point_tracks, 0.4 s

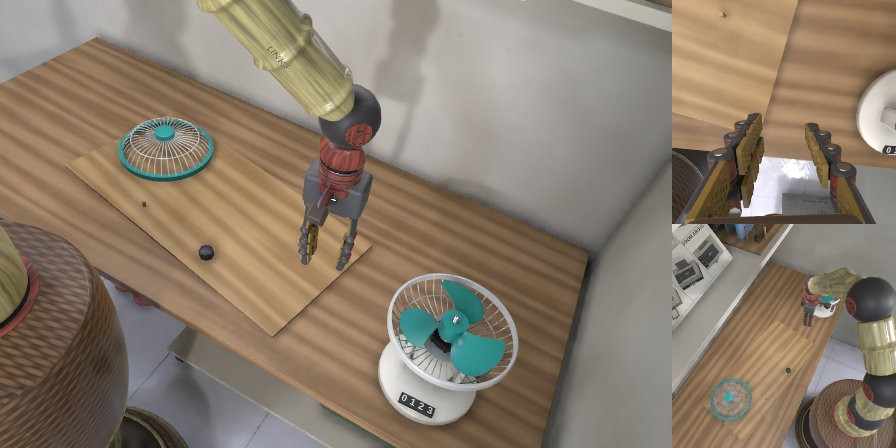R -17 50 885, -13 69 72, 94 32 -14, 44. Camera 866, 12 -68 -72
0: (333.8, 201.5, 0.800)
1: (307.2, 246.3, 0.890)
2: (342.5, 258.9, 0.881)

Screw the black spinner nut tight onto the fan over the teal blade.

0: (278.4, 195.4, 0.854)
1: (257.2, 241.5, 0.938)
2: (292.8, 246.0, 0.942)
